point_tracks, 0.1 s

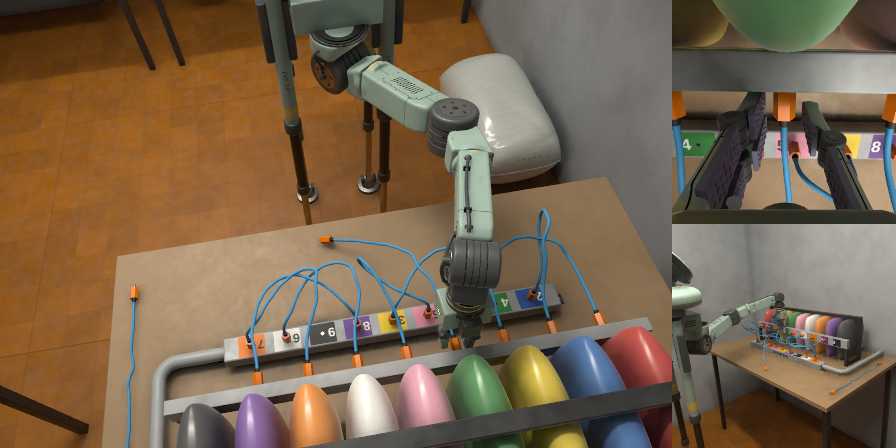R 219 209 949, 7 62 78, -98 17 -5, 30. Base. Camera 1078, -5 -53 -85
0: (462.5, 304.8, 0.854)
1: (467.5, 334.5, 0.950)
2: (441.1, 339.4, 0.947)
base: (0.000, 0.000, 0.000)

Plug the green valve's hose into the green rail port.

0: (462.7, 302.8, 0.849)
1: (467.7, 332.8, 0.945)
2: (441.0, 337.6, 0.942)
